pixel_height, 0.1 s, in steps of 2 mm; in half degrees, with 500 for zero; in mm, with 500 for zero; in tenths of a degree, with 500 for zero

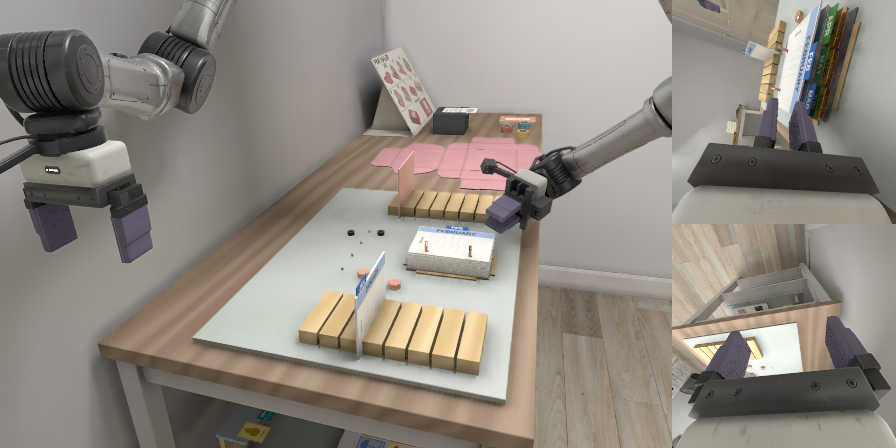R -268 219 492, 0 100 0, -94 0 34, 94. L 271 378 851, -79 24 -57, 6 95 31, 18. Base. Camera 1224, -2 40 92, 100 6 0

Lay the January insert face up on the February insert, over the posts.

R095239503 L496214428511488506500 B500500500
